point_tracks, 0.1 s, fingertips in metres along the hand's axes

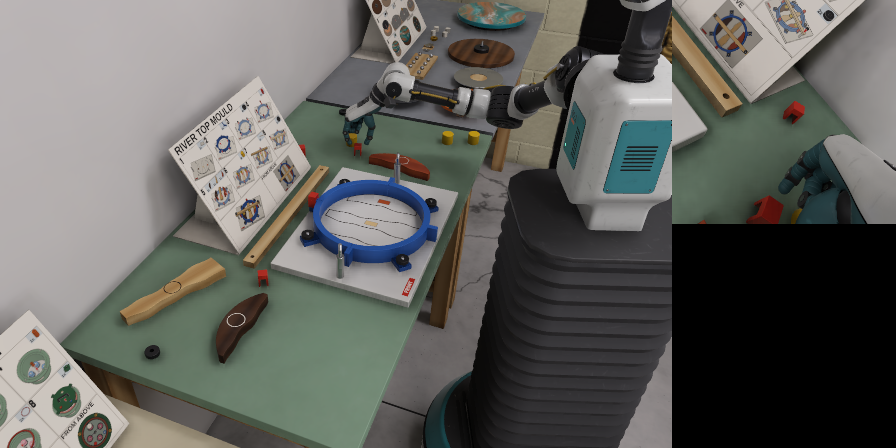R 66 -249 1818, 1 79 61, -100 -2 5, 21, tips 15 22 124, 15 71 125, 6 44 74, -10 40 66, -22 39 60. Base. Camera 970, -1 -79 -61
0: (357.6, 103.0, 1.745)
1: (363.9, 139.8, 1.817)
2: (350.3, 139.6, 1.819)
3 thumb: (0.015, 0.022, 0.124)
4 index: (0.015, 0.071, 0.125)
5 middle: (0.006, 0.044, 0.074)
6 ring: (-0.010, 0.040, 0.066)
7 little: (-0.022, 0.039, 0.060)
base: (0.000, 0.000, 0.000)

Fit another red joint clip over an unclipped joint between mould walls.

0: (357.4, 104.6, 1.748)
1: (363.7, 141.2, 1.820)
2: (350.0, 141.0, 1.822)
5 middle: (0.006, 0.044, 0.075)
7 little: (-0.021, 0.039, 0.060)
